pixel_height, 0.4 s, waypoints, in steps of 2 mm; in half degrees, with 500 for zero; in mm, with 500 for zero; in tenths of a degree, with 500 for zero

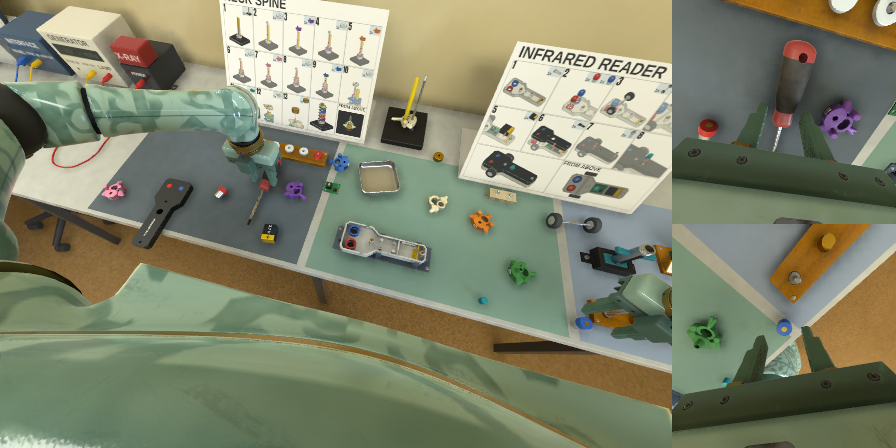R 490 497 52, 0 100 0, 66 0 -76, 44. L -183 534 395, 1 100 2, 96 0 -26, 42. Base. Camera 1361, 0 90 45, 100 0 0

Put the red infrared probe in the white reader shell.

R605319433 L255160447508468504503 B500500500
